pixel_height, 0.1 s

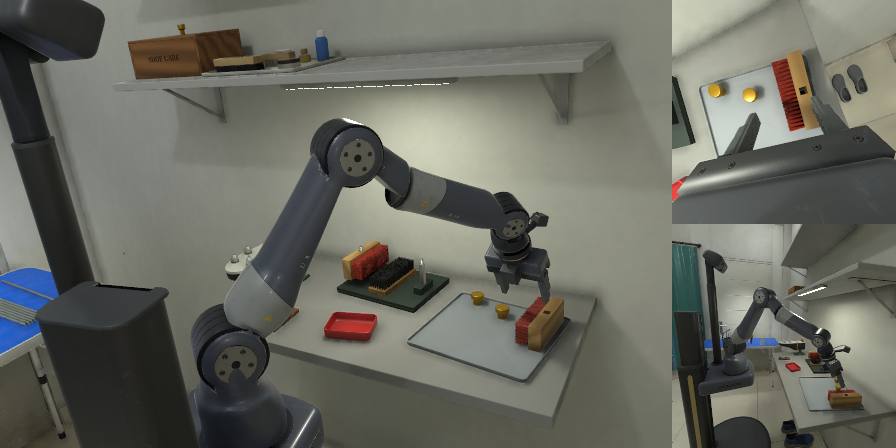R 327 582 1051, 27 90 34, 78 0 -63, 75. Base. Camera 697, -4 35 94, 99 11 0

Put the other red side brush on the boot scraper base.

R534297106500500499500 B500500500
